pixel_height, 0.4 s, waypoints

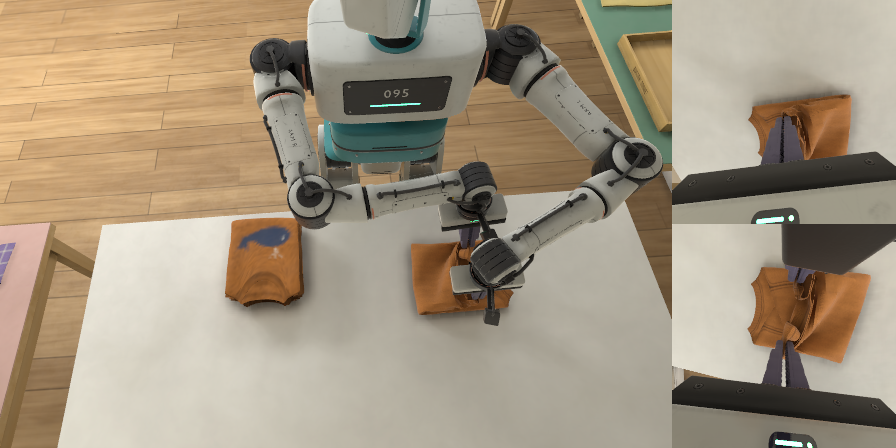R 261 928 382, 16 99 -4, -99 16 -7, 6. L 268 929 257, 15 99 6, -99 15 -5, 3. Base. Camera 1006, -5 90 42, 100 5 0

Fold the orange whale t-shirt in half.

R474243056500500499501 L485293055500500499498 B500500500
